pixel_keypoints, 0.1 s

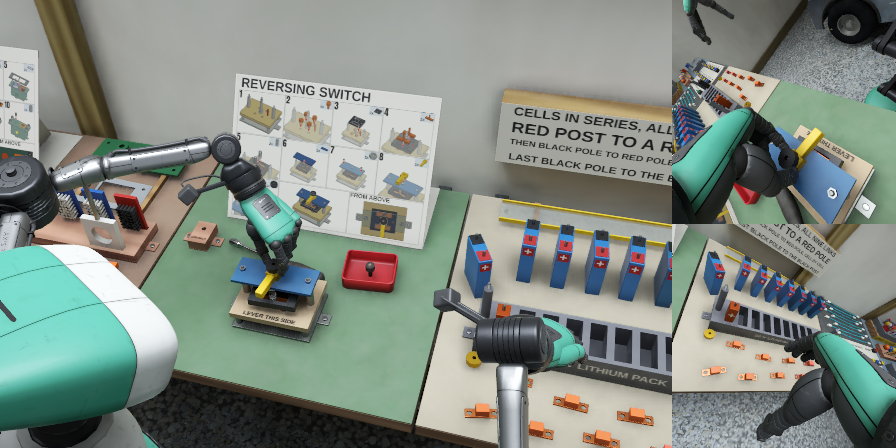R 262 205 1008, 5 72 69, 68 -53 50, 96, tips 15 -12 123, 21 106 124, 4 106 125, -13 107 122, -28 104 102. L -108 71 1306, 5 73 68, -71 -45 54, 13, tips 15 -27 124, 15 -64 126, 7 -45 63, -10 -43 56, -22 -42 50. Base. Camera 1926, -5 -72 -69

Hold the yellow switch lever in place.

R703641500 L430484500435554498441563502t499491498i502509498m500500500r500500500l500500500 B500500500
